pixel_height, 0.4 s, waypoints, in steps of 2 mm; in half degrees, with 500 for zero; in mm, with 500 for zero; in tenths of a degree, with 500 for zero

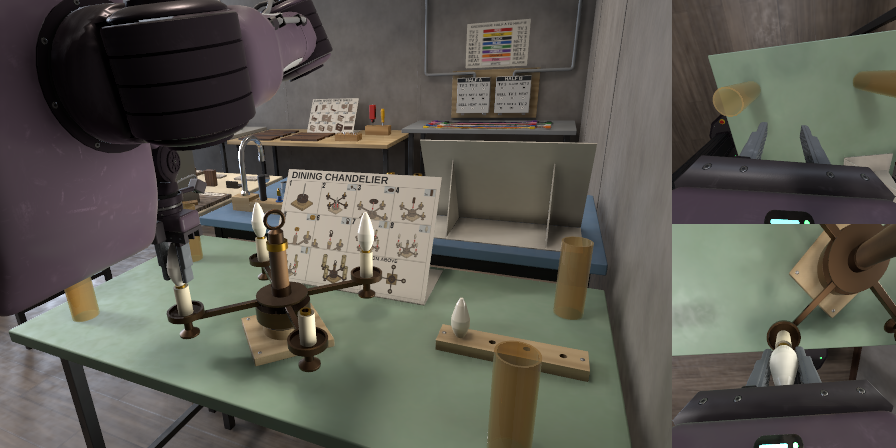R -309 347 753, 2 100 0, 92 -2 -39, 33. L -543 290 1014, 0 100 0, 60 0 80, 46. Base. Camera 1308, -2 33 94, 100 5 0

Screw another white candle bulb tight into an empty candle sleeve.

R177273481502599500492 L111207509 B500500500
